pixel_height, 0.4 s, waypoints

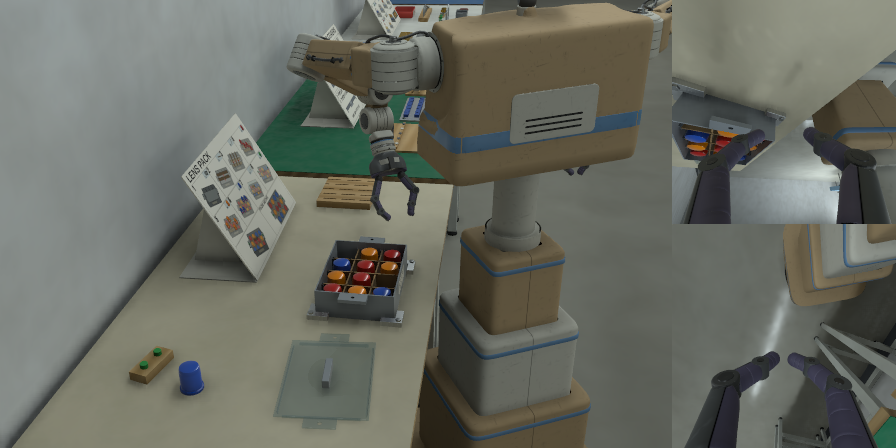R 611 836 1875, -1 100 0, -100 -1 -8, 8, tips 0 -13 146, 0 12 146. L 120 832 1650, 19 82 -54, 94 0 34, 44, tips 0 31 146, 0 -30 147. Base. Camera 933, -2 46 89, 100 4 0

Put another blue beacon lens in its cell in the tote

R575169096500500500501i500500500 L398211101499500500501t500501500i500500500 B559471460
